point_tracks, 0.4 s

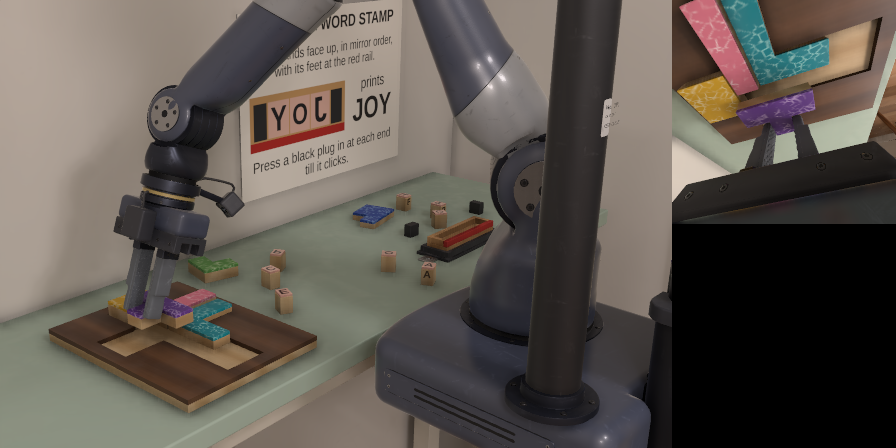R -227 95 1046, -23 97 5, 76 22 -61, 26. Camera 496, 1 -95 -32
0: (165.2, 204.4, 1.039)
1: (130.5, 298.2, 1.060)
2: (155.1, 308.8, 1.032)

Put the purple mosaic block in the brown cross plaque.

0: (166.9, 205.3, 1.041)
1: (133.9, 299.7, 1.059)
2: (155.2, 308.8, 1.035)
